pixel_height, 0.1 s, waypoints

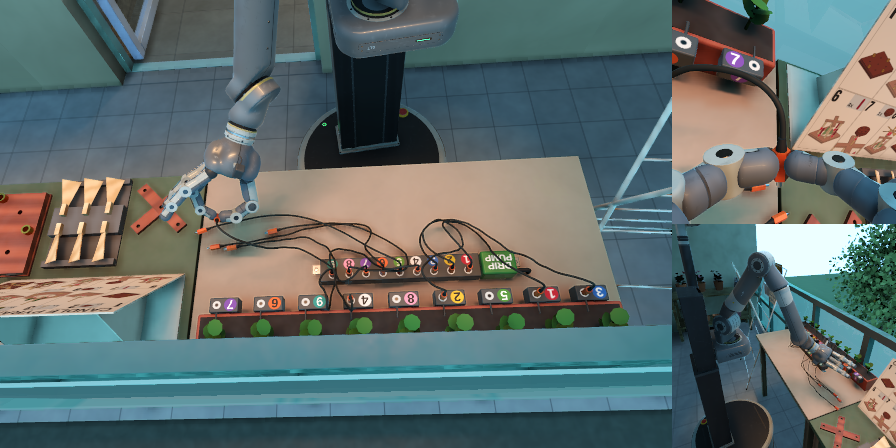R -310 820 396, -39 61 -69, -87 -49 5, 3, tips 0 -16 158, 30 98 174, 0 10 161, -30 98 174. Base. Camera 1009, -6 91 41, 100 7 0

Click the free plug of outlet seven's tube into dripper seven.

R211239178475506492497t500515491i500500500m500477483r500500500 B500500500
